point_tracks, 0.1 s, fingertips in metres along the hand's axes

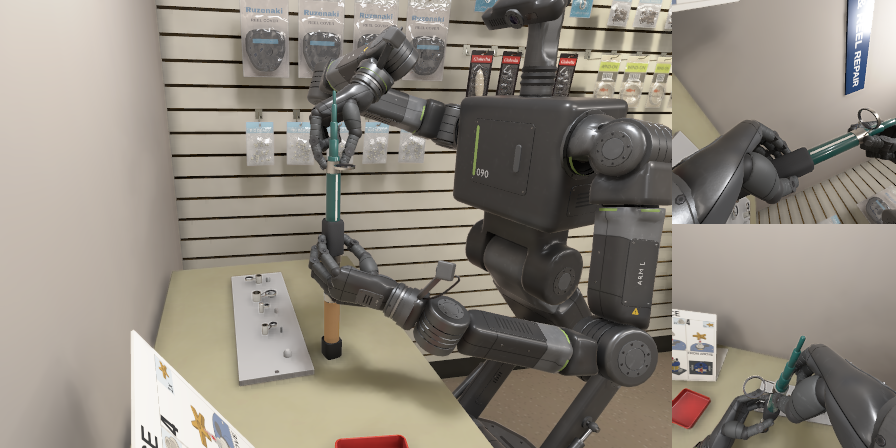R -3 -102 689, 1 100 -10, -100 0 -8, 7, tips 15 33 123, 16 64 125, 7 45 63, -10 43 56, -22 41 51. L -5 32 723, -40 -64 65, 89 -11 44, 28, tips 15 -23 125, 21 -65 126, 4 -66 125, -12 -65 122, -28 -61 109. Base. Camera 1285, 2 -95 -31
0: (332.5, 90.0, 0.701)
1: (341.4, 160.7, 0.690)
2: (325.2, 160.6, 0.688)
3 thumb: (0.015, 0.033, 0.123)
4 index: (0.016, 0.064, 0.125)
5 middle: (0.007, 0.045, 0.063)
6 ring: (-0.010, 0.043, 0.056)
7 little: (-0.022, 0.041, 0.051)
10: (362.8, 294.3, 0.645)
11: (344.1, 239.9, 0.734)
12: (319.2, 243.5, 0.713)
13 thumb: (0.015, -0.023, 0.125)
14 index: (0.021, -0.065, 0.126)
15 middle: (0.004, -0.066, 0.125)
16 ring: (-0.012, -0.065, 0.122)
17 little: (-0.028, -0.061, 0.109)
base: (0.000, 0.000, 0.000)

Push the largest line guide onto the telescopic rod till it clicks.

0: (332.1, 94.4, 0.702)
1: (339.3, 165.1, 0.692)
2: (327.1, 165.1, 0.691)
3 thumb: (0.020, 0.072, 0.102)
4 index: (0.024, 0.022, 0.101)
10: (363.0, 294.9, 0.645)
11: (340.5, 241.0, 0.730)
12: (323.4, 243.5, 0.716)
13 thumb: (0.015, -0.045, 0.119)
14 index: (0.020, -0.050, 0.121)
15 middle: (0.005, -0.060, 0.123)
16 ring: (-0.012, -0.062, 0.121)
17 little: (-0.029, -0.060, 0.109)
